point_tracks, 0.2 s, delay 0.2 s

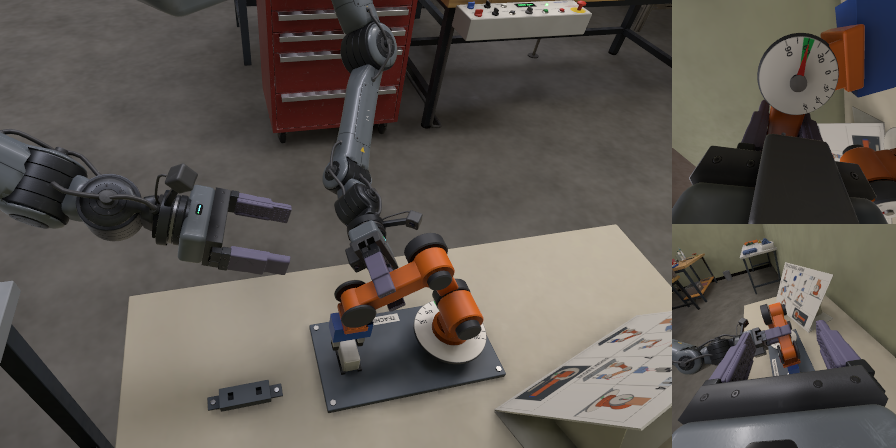R -75 18 624, 95 18 25, 5 72 -69, 82. L 86 113 748, 22 70 -67, 41 56 72, 38. Base. Camera 1558, 5 -69 -72
0: (186.1, 220.4, 0.594)
1: (280.3, 209.7, 0.659)
2: (277.6, 266.4, 0.588)
10: (369.0, 239.2, 0.829)
11: (395.1, 301.9, 0.769)
12: (382.9, 285.5, 0.727)
base: (0.000, 0.000, 0.000)

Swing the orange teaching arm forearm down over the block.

0: (186.3, 220.3, 0.594)
1: (280.3, 209.7, 0.659)
2: (277.8, 266.4, 0.589)
10: (368.8, 240.0, 0.833)
11: (394.1, 300.9, 0.769)
12: (383.0, 287.9, 0.735)
